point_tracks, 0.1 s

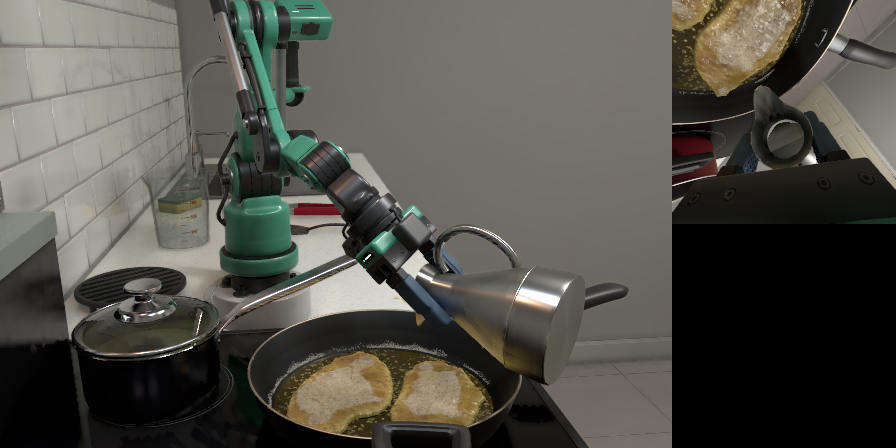R 111 75 631, 68 73 -6, 59 -49 64, 43. Camera 368, -2 -96 -26
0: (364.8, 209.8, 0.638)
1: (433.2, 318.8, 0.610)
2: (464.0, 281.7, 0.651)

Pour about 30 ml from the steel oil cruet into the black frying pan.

0: (358.2, 218.5, 0.645)
1: (433.9, 319.3, 0.615)
2: (459.1, 287.8, 0.650)
